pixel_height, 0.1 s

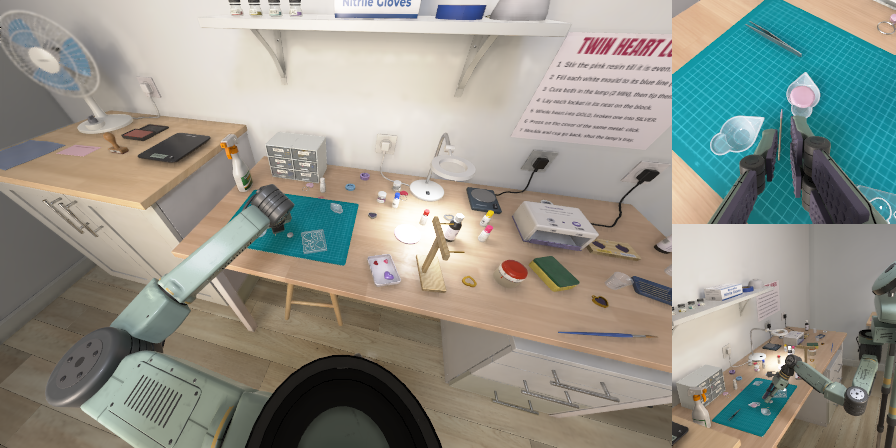R -202 514 518, -26 79 56, 91 0 42, 12. Base. Head 4 45. Camera 575, 0 71 71, 100 0 0

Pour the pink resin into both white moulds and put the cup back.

R273222060499500500540
